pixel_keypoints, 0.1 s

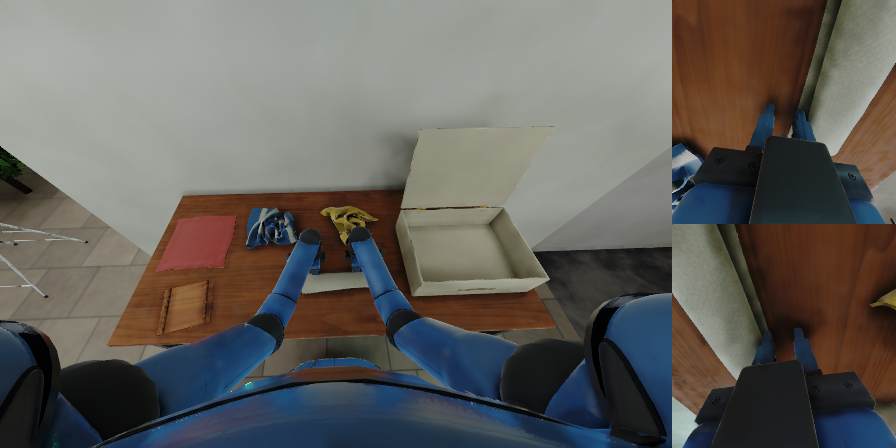R 81 178 940, 0 60 80, -4 -80 60, 29. L -86 186 934, 0 60 80, 4 80 -60, 29. Base. Camera 874, 0 -60 -80

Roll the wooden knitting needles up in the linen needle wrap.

R520538507519566511518554503 L476542507479569511479557503 B500500500
